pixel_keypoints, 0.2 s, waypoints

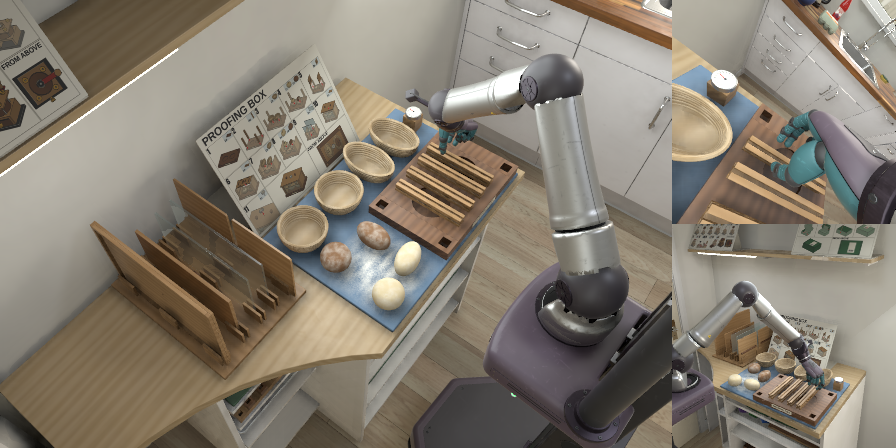R 289 -204 1585, -5 63 78, 61 -60 52, 31, tips 15 24 124, 24 69 125, 6 70 125, -10 40 66, -22 39 60. Base. Camera 1283, -1 -57 -82

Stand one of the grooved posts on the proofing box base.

R621330503605393502616374504t500500499i500500500m500500500r500500500l501500500 B500500500
